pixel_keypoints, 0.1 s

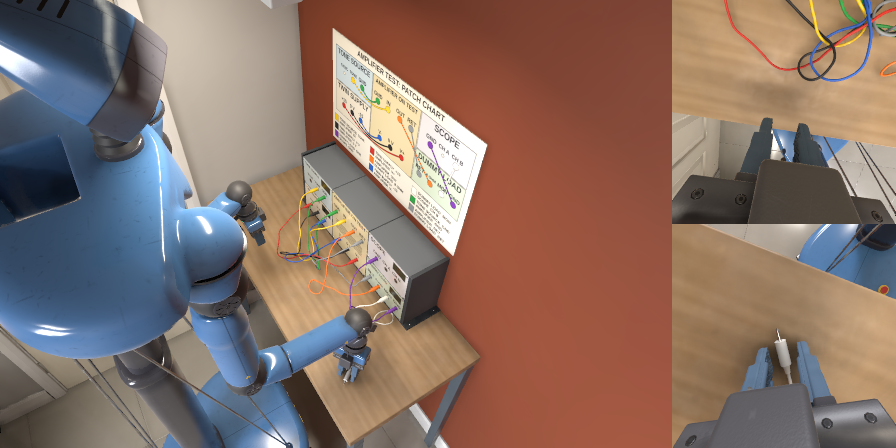R 35 438 1357, -10 80 60, -88 -35 31, 30. L -257 46 1528, 12 61 78, 52 64 -57, 27. Base. Camera 1318, 0 -67 -74

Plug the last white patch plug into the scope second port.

R516682500513723503507718497 L412485500425526500419512500 B500500500
